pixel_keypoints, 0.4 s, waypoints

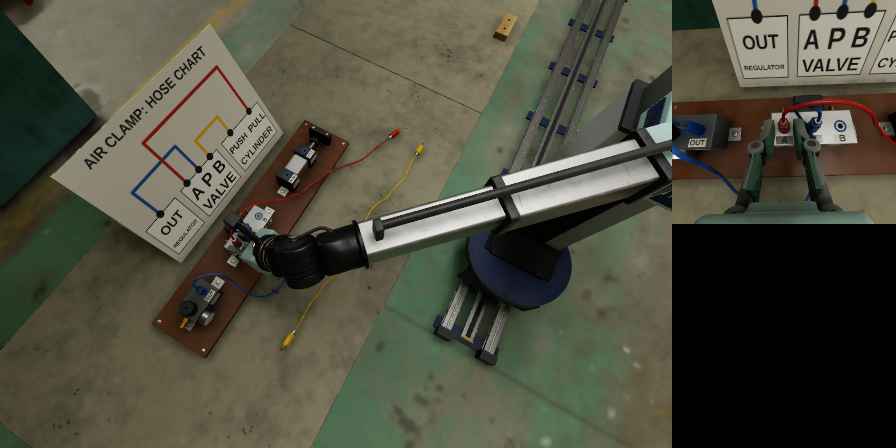R -205 43 743, -65 -8 76, 50 -80 34, 24. Base. Camera 793, 4 -36 -93

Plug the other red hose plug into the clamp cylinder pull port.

R463553411434562442442532437
